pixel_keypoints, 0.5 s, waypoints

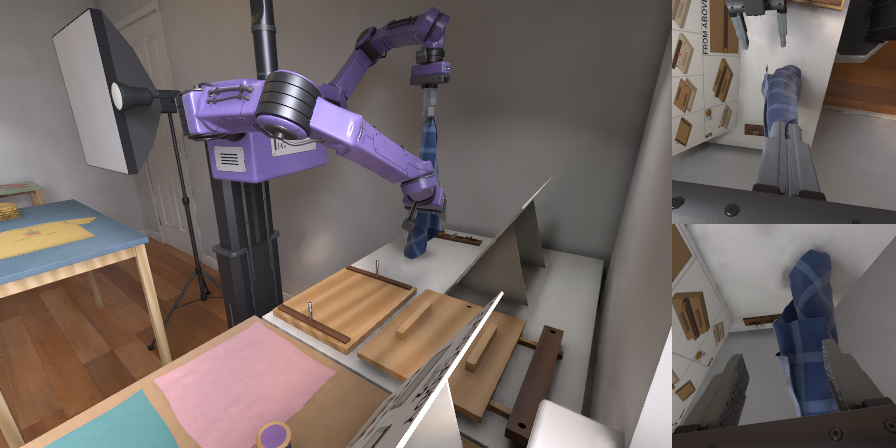R 260 -29 908, 38 36 85, -89 -12 44, 70. L 259 -314 914, 3 95 32, -75 -19 63, 2. Base. Camera 1239, -3 -95 -32

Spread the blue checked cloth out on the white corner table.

R586454507609484505576479506 L593267502588337499593337506 B500500500
